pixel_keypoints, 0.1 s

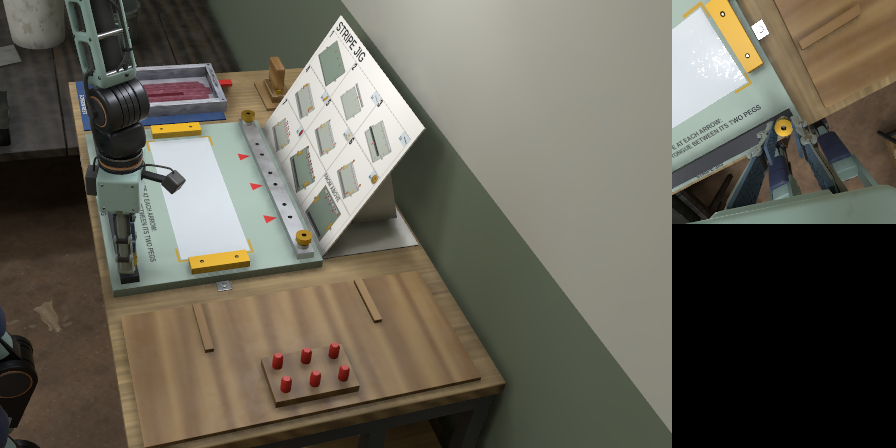R -338 49 1271, -12 77 63, 8 64 -77, 26. Base. Camera 943, 12 -77 -63

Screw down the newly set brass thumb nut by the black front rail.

R288457500291539492290551507 B500500500
